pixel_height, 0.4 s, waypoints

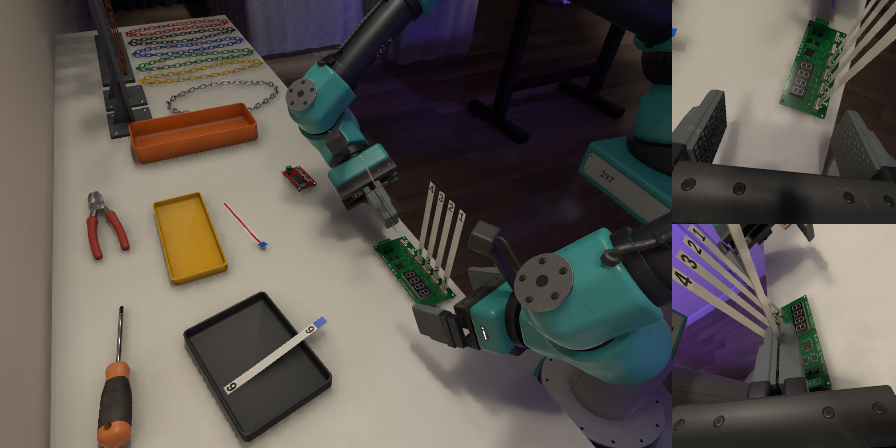R 83 436 518, 47 32 -83, -86 37 -34, 0. L 154 451 371, -52 56 64, 79 2 62, 94. Camera 517, 1 66 75, 100 -1 0

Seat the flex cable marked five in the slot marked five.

R404219063491492538500 L446293043494524495500
